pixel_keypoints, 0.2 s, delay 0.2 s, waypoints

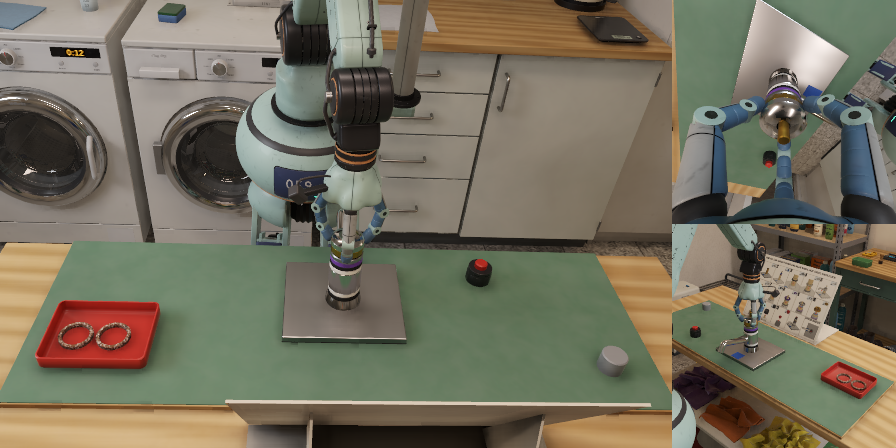R 19 27 965, -6 78 62, 5 -62 78, 50, tips 0 -33 147, 29 16 146, -28 16 146. Base. Camera 764, 5 -79 -62

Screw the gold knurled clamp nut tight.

R515430501504542504516506498t500501500i497498500m503498500 B500501500
